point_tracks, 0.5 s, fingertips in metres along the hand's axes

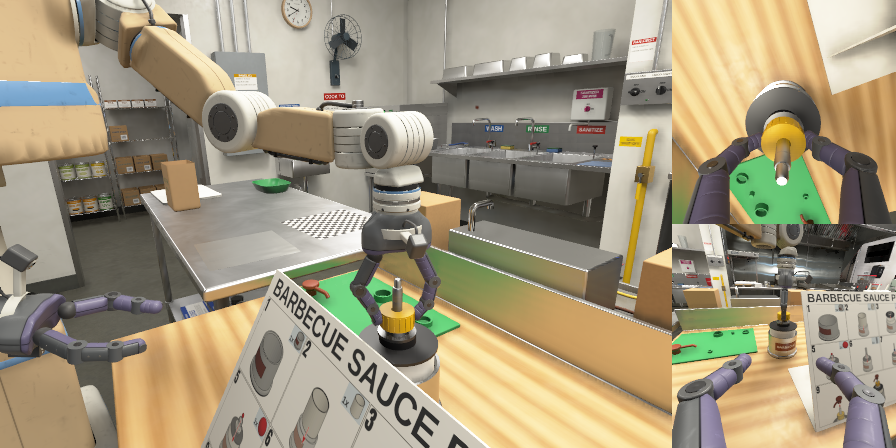R -231 120 464, 96 9 25, 22 26 -94, 75, tips 0 -46 146, 0 45 146. L 84 123 541, 5 96 28, -98 10 -17, 39, tips 0 28 145, 0 -28 146. Camera 436, -5 -96 -28
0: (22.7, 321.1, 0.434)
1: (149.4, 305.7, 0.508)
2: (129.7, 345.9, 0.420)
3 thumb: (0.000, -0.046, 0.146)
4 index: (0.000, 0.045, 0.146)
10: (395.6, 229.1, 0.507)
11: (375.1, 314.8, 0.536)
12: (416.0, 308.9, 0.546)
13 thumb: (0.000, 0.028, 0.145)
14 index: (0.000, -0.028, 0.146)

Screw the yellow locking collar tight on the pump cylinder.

0: (22.8, 321.4, 0.433)
1: (149.6, 306.0, 0.508)
2: (130.0, 346.3, 0.419)
10: (394.2, 236.0, 0.510)
11: (383.4, 311.6, 0.562)
12: (405.4, 324.4, 0.527)
13 thumb: (0.000, -0.012, 0.125)
14 index: (0.000, 0.026, 0.111)
